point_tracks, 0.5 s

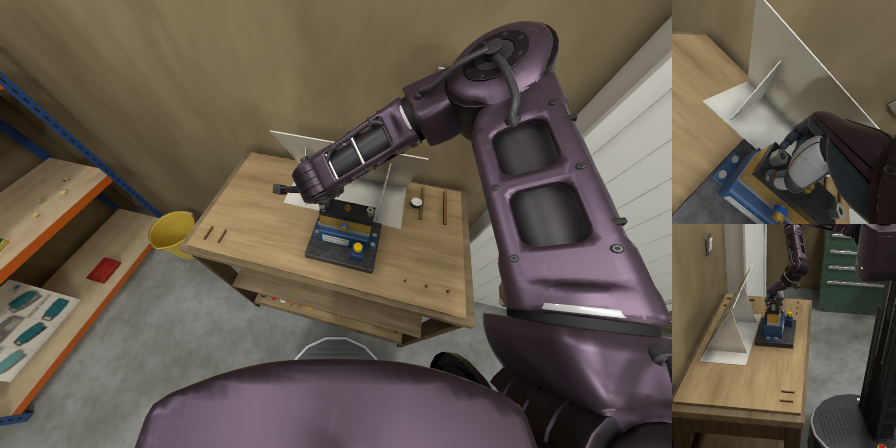R -27 -59 584, 0 54 84, 21 -82 53, 19, tips 12 17 104, 13 61 105, 5 36 62, -8 34 55, -18 33 48. Base. Head 0 57. Camera 654, 0 -54 -84
0: (322.2, 165.4, 0.483)
1: (322.8, 206.1, 0.574)
2: (326.3, 194.6, 0.594)
3: (0.012, 0.017, 0.104)
4: (0.013, 0.061, 0.105)
5: (0.005, 0.036, 0.062)
6: (-0.008, 0.034, 0.055)
7: (-0.018, 0.033, 0.048)
base: (0.000, 0.000, 0.000)
head: (0.001, 0.997)

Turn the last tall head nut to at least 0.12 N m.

0: (323.0, 165.6, 0.483)
1: (330.3, 204.6, 0.577)
2: (320.1, 196.2, 0.592)
5: (0.005, 0.036, 0.061)
7: (-0.018, 0.033, 0.050)
head: (-0.001, 0.997)
